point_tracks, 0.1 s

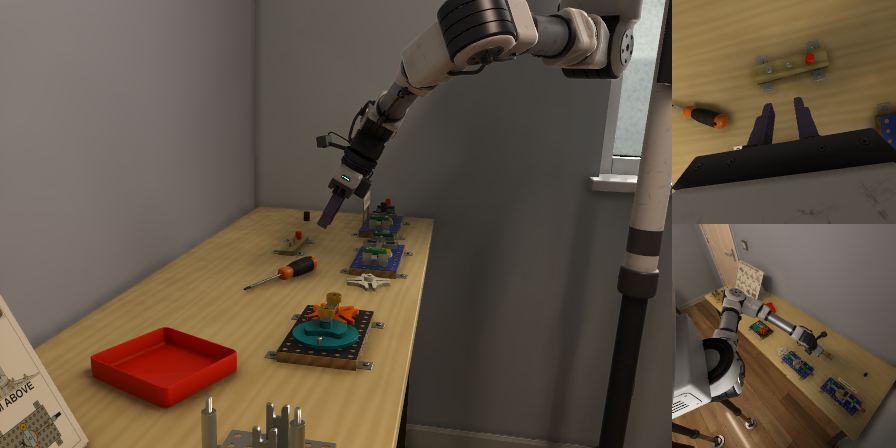R -20 -9 1268, -47 84 28, 20 -21 96, 28. Base. Camera 350, 3 -97 -23
0: (353.7, 167.3, 1.234)
1: (322.5, 221.0, 1.245)
2: (327.8, 216.2, 1.291)
base: (0.000, 0.000, 0.000)

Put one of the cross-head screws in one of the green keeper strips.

0: (329.3, 171.4, 1.233)
1: (298.1, 224.9, 1.245)
2: (304.4, 219.9, 1.291)
